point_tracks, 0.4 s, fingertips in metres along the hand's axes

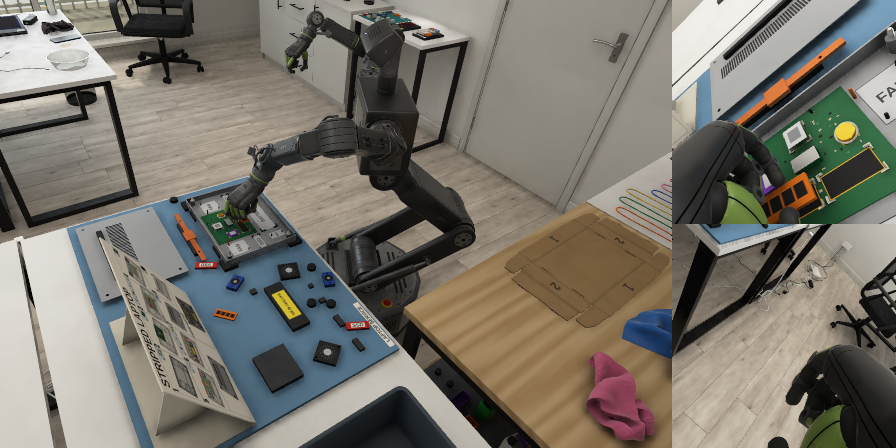R -163 -638 1929, -7 77 63, -71 40 -57, 17, tips 17 24 107, 17 70 108, 7 43 74, -10 40 66, -21 39 59. L -291 -19 1413, -6 77 63, 82 -32 48, 10, tips 18 -29 107, 18 -63 108, 6 -44 65, -10 -42 58, -22 -41 53. Base. Camera 954, 7 -77 -64
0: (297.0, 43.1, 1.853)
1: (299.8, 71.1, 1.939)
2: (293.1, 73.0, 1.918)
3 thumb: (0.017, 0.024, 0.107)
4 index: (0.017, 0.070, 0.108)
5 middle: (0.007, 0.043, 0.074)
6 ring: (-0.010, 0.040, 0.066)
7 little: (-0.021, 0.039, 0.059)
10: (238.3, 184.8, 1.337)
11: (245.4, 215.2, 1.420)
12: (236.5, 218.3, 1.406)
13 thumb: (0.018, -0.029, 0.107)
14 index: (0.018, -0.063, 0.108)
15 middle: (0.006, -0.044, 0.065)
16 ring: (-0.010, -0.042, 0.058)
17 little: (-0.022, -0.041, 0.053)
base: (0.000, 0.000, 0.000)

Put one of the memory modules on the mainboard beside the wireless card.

0: (297.1, 43.1, 1.852)
1: (299.9, 71.1, 1.939)
2: (293.1, 73.0, 1.918)
4 index: (0.018, 0.069, 0.108)
6 ring: (-0.010, 0.040, 0.065)
10: (238.2, 189.0, 1.346)
11: (243.5, 219.5, 1.426)
12: (237.7, 221.5, 1.417)
13 thumb: (0.018, -0.032, 0.105)
14 index: (0.018, -0.059, 0.106)
17 little: (-0.021, -0.041, 0.053)
